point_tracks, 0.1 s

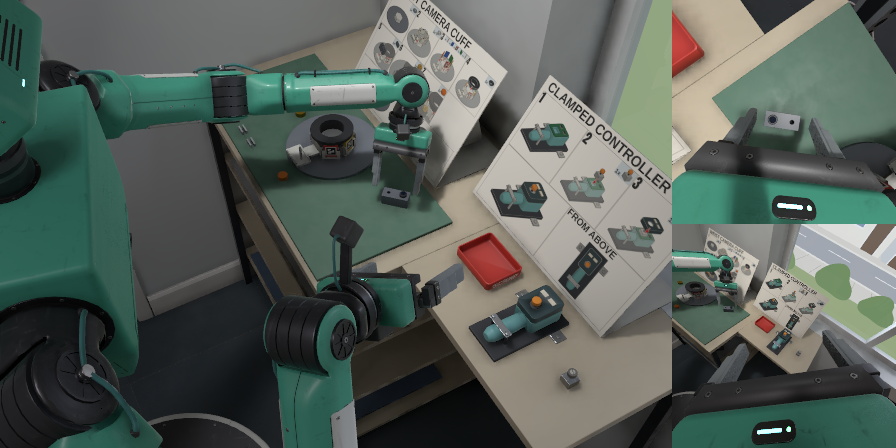R 92 60 877, 56 -23 79, 81 -2 -58, 110. L 127 -85 1513, -10 90 43, -94 -22 24, 78. Base. Camera 2023, -4 -65 -76
0: (357.0, 304.1, 0.782)
1: (365.3, 271.3, 0.915)
2: (458.2, 273.5, 0.839)
10: (403.1, 128.5, 1.462)
11: (373.0, 178.0, 1.525)
12: (417.6, 187.6, 1.502)
base: (0.000, 0.000, 0.000)

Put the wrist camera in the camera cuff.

0: (357.0, 304.2, 0.781)
1: (365.3, 271.3, 0.914)
2: (458.2, 273.6, 0.839)
10: (403.4, 132.8, 1.474)
11: (373.2, 181.8, 1.536)
12: (417.5, 191.5, 1.512)
